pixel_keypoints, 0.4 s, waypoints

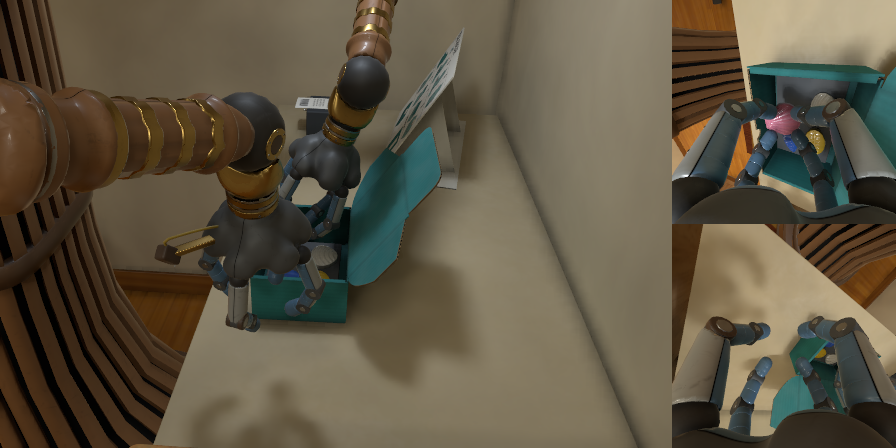R -99 100 850, -2 69 72, 30 -68 66, 61, tips 0 -40 179, 40 0 179, 0 41 179, -40 0 179. L -69 -7 1122, -40 77 51, 68 -12 72, 36, tips 0 27 178, 28 1 178, -1 -29 178, -29 0 177. Base. Camera 689, 3 -85 -53

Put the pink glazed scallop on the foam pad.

R420519500415644498438572501t500500500i500500500m500500500r500500500 L488449524469522517453527526t500493497i488499494m501513494r511500494 B500500500
